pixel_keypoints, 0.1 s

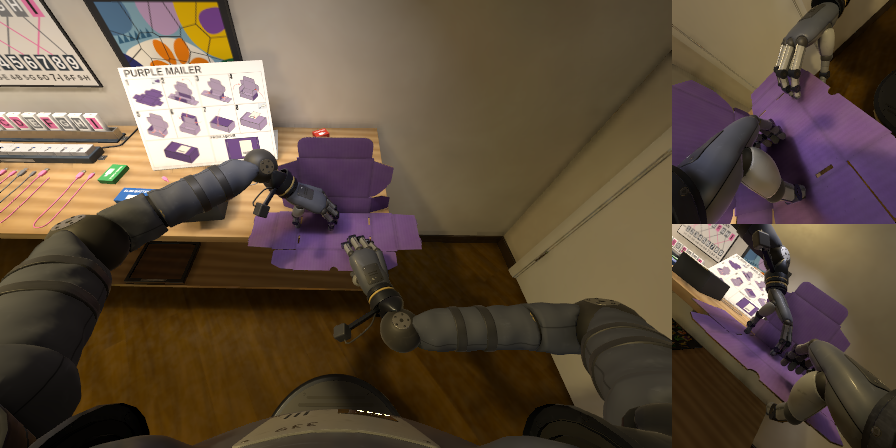R 36 91 632, -21 -1 98, -25 -97 -6, 60, tips 15 9 124, 21 84 125, 4 84 125, -12 85 122, -27 87 109. L -59 2 694, 1 57 82, -100 -5 5, 76, tips 17 0 124, 20 -91 125, 4 -92 125, -12 -93 122, -28 -94 107. Base. Head 0 52. Camera 1364, 0 -62 -79

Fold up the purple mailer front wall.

R528561508517574507509525506t500500499i500500500m500500500r500500500l500501500 L474464522462503518493507518t498499500i501499500m500498500r500500500l500500500 B500500500 E499500
